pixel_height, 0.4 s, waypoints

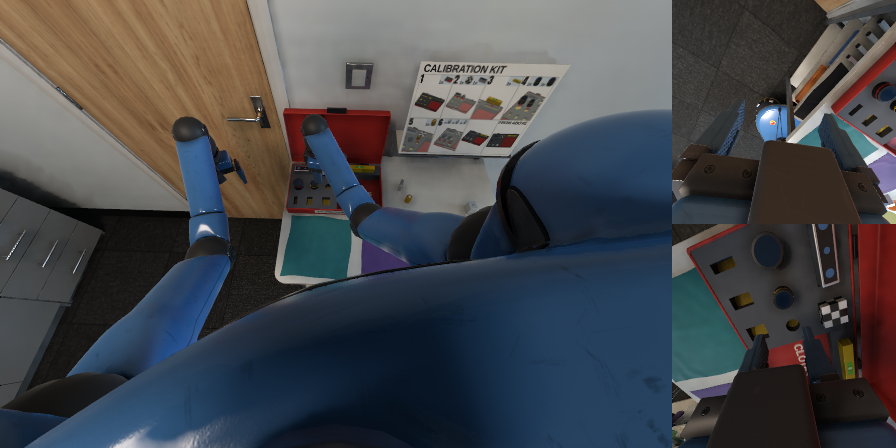R -62 724 529, 0 100 1, 17 -1 98, 44. L -362 659 443, 0 100 0, 93 0 38, 94. Base. Head -22 66. Camera 864, 0 91 41, 100 0 0

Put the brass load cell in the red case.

R358180127499527500500 L228182206 B500500500
